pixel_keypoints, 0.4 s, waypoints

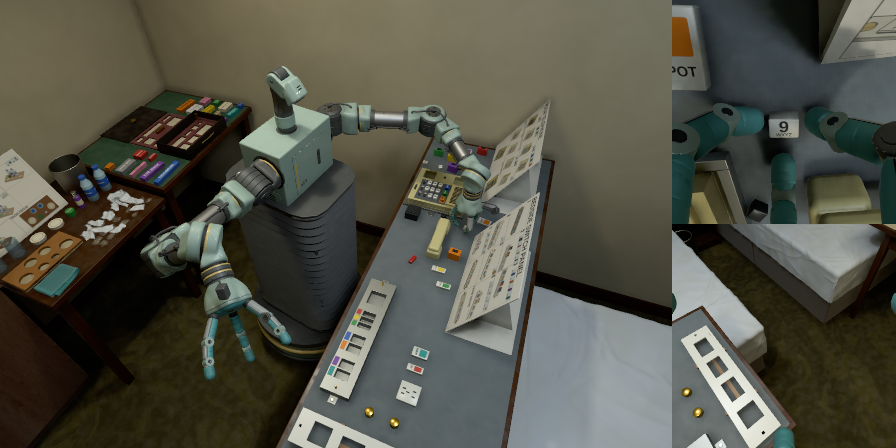R -165 246 815, 41 89 -21, -86 46 24, 142, tips 0 -82 147, 71 41 147, -71 41 147. L 471 6 1585, 6 70 72, -1 72 -70, 32, tips 0 24 146, 21 -12 146, -21 -12 146. Base. Camera 1182, -6 -70 -71

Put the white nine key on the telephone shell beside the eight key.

R390606500448668500378717500t500500500m500500500 L632467502628512499625494504t500500500i500500500m500500500 B500500500
